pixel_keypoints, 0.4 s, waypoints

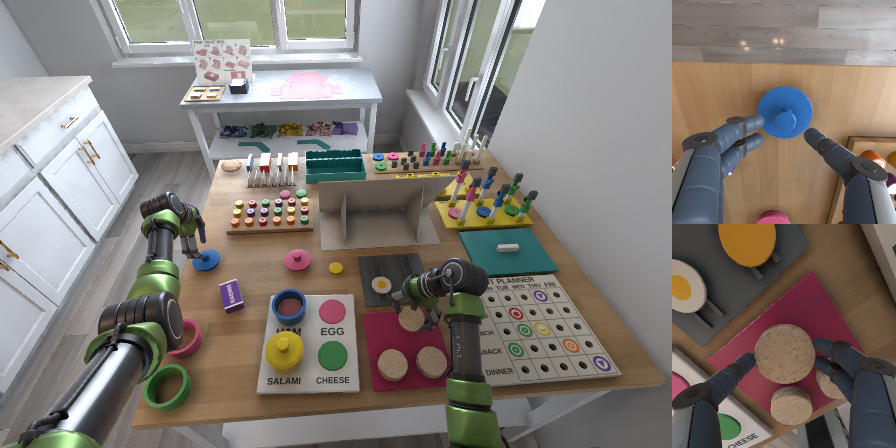R 203 246 833, 0 71 71, 87 35 -34, 62, tips 0 -39 145, 12 40 147, -12 40 147. L -428 72 982, 0 70 71, 0 -71 70, 44, tips 0 31 145, 12 -30 147, -12 -30 147. Base. Camera 1691, 0 -70 -71

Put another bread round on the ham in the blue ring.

R542585495525618489549630502t500504500i500497500m500495500 L351492500367519504360546497t500501500i500500500m500500500 B500500500
